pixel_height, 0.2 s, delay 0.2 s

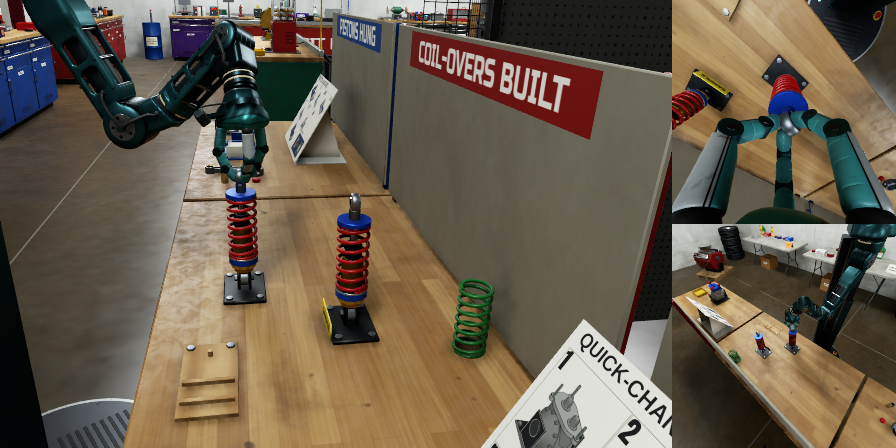R -166 317 1021, -1 100 0, -35 -1 94, 9, tips 0 -12 150, 14 8 152, -9 5 147. Base. Camera 566, 1 38 93, 100 -3 0

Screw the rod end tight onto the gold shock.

R241173250500500500496t500518488i470481478m515492489 B500500500
